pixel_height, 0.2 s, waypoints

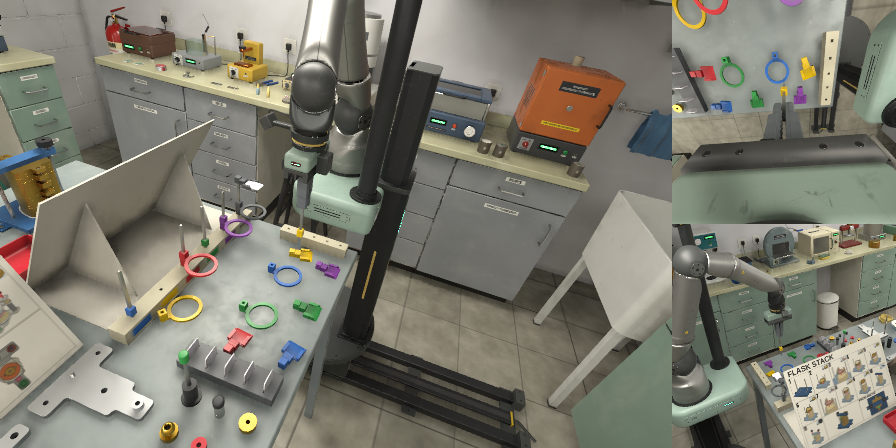R -11 385 601, 1 100 0, 32 0 95, 4. Base. Camera 591, 8 58 81, 99 -14 0

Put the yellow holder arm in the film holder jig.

R274208203499500501496 B500500500
